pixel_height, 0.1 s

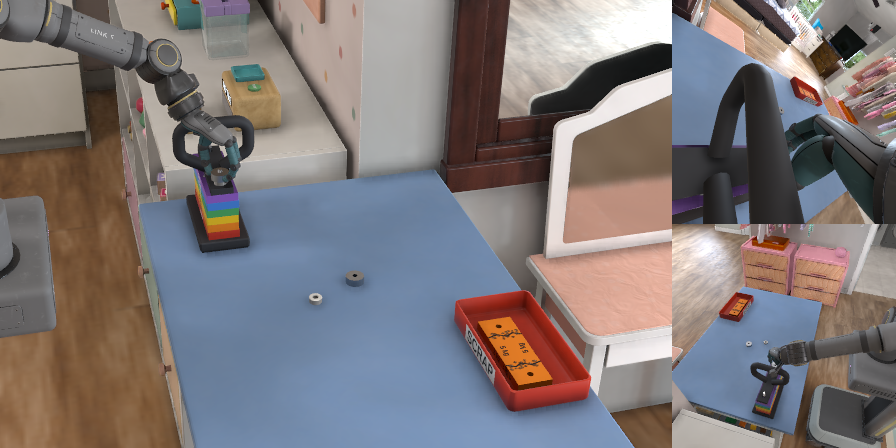R -188 934 1707, 0 100 0, 87 0 -49, 24, tips 10 21 104, 21 57 105, 5 57 106. Base. Camera 1081, 1 52 85, 100 -2 0

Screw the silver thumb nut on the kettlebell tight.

R219170148500501500501t499499500i500501500m500501500 B500500500
